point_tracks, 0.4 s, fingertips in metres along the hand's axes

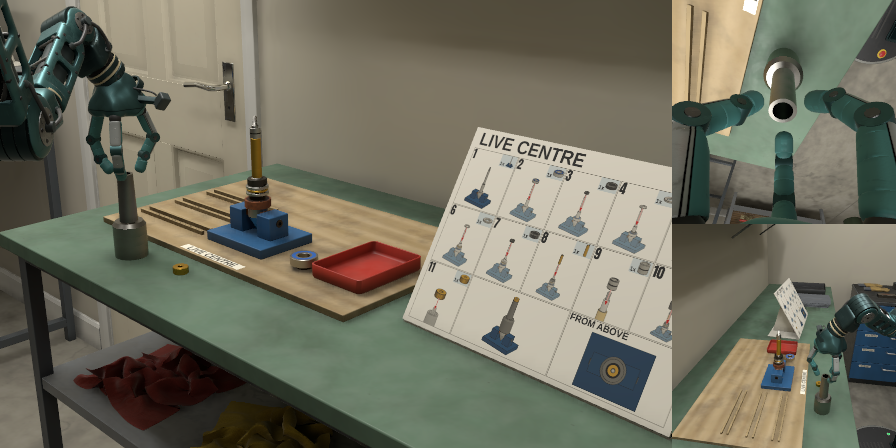R -362 -97 1512, 1 95 33, -81 20 -55, 42, tips 0 -29 153, 26 15 152, -25 14 152. Camera 552, -1 -95 -32
0: (115.9, 96.1, 1.473)
1: (139.1, 163.2, 1.529)
2: (104.8, 169.1, 1.495)
3 thumb: (0.000, -0.029, 0.153)
4 index: (0.026, 0.015, 0.152)
5 middle: (-0.025, 0.014, 0.152)

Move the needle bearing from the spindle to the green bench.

0: (146.1, 69.2, 1.467)
1: (168.1, 137.4, 1.524)
2: (134.8, 142.9, 1.488)
4 index: (0.025, 0.015, 0.152)
